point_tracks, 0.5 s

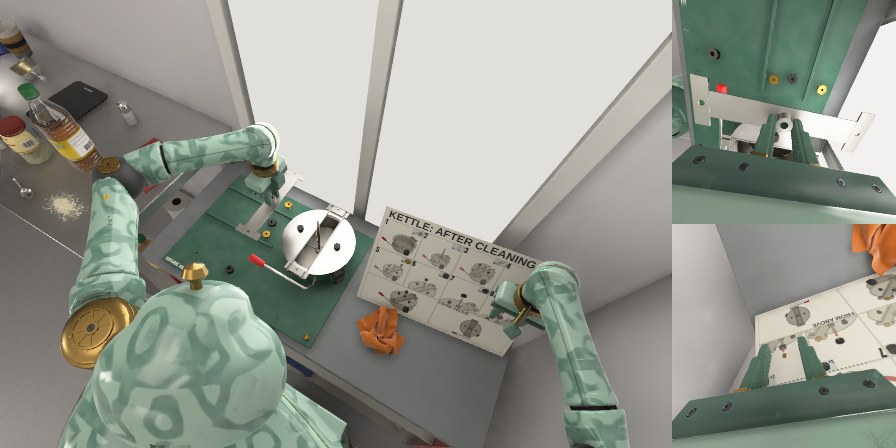R 392 220 805, 0 52 85, -87 -42 25, 38. L -175 -73 947, -2 53 85, 49 -73 47, 22. Base. Camera 966, 2 -53 -85
0: (528.0, 300.6, 0.702)
1: (515.7, 323.6, 0.798)
2: (491.0, 311.4, 0.812)
10: (264.3, 167.3, 0.845)
11: (275.4, 191.1, 0.956)
12: (266.7, 201.7, 0.937)
base: (0.000, 0.000, 0.000)

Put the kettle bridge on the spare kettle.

0: (528.2, 300.8, 0.702)
1: (515.8, 323.8, 0.798)
2: (491.1, 311.6, 0.812)
10: (299.3, 168.2, 0.768)
11: (304.8, 196.9, 0.875)
12: (300.4, 202.6, 0.866)
